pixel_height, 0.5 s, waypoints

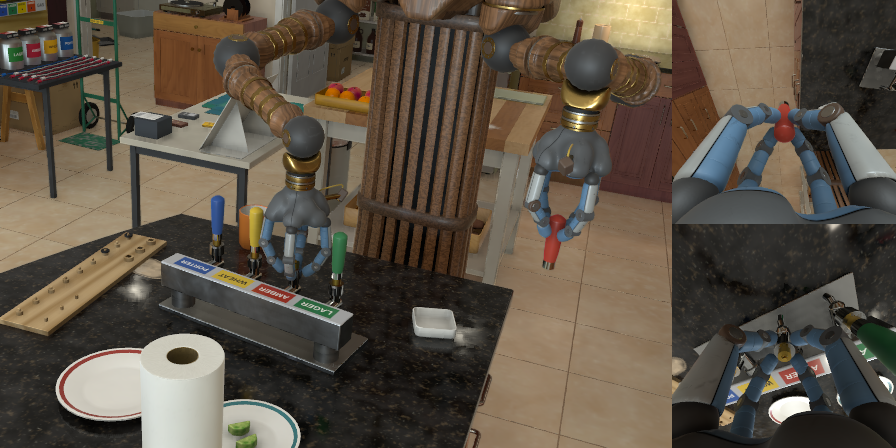R -30 720 1422, 0 100 0, -16 0 -99, 35, tips 0 -27 179, 26 0 179, 0 28 178, -27 0 178. L 424 500 1212, 0 100 0, -92 0 -38, 22, tips 0 22 178, 21 1 179, 0 -20 178, -21 0 178. Base. Camera 860, 3 40 92, 100 -8 0

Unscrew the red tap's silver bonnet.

R294266140500607500502t500499500i502500500m500501500r499500500 L556226360500500500486t498488493i485498492m500521488r513500494 B500500500
